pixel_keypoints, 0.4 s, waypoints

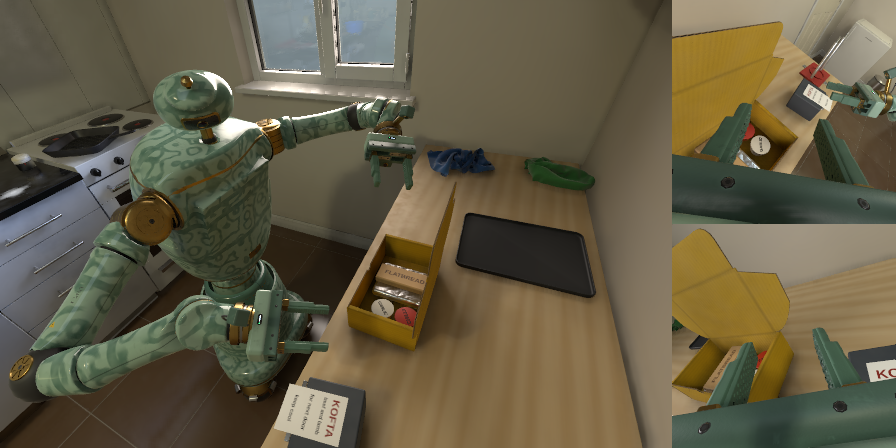R -25 183 544, 99 9 11, 0 79 -62, 55. L 126 -93 679, 1 88 -48, -99 -7 -13, 62. Base. Camera 670, -7 -77 -63

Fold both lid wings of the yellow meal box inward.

R418652485488643504484701482 L551375500 B500500500
